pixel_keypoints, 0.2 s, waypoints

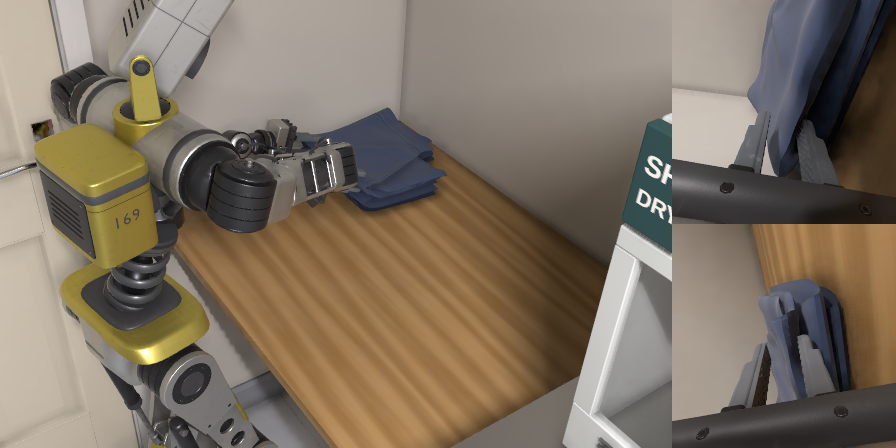R 46 -97 1842, 88 8 47, -29 87 41, 28. L -53 -186 1959, 82 -5 57, -25 86 44, 28. Base. Camera 1900, 1 -80 -60

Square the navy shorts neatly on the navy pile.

R472425500523418499516447500 L433382500475395500479368500 B500500500
